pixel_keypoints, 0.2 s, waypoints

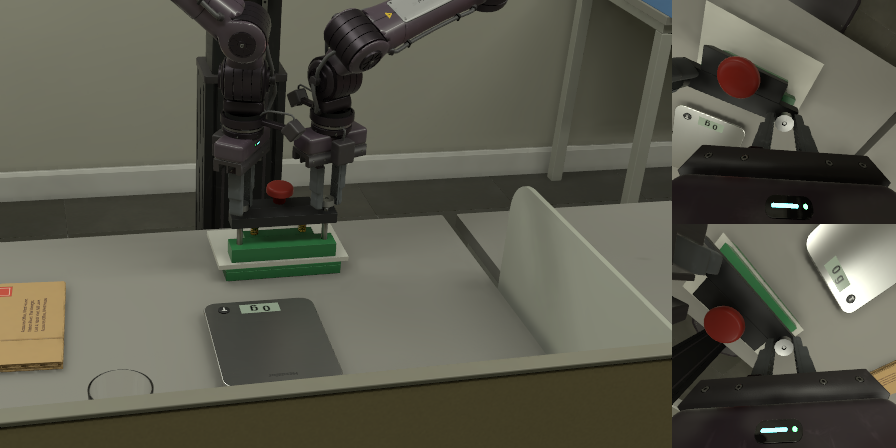R -150 -33 1764, -7 89 46, -34 41 -85, 25. L -16 -42 1800, -7 89 46, 82 -22 54, 27. Base. Camera 917, 7 -89 -46

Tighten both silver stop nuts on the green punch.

R407362500408464494401471507 L494357500495459495484461505 B500500500
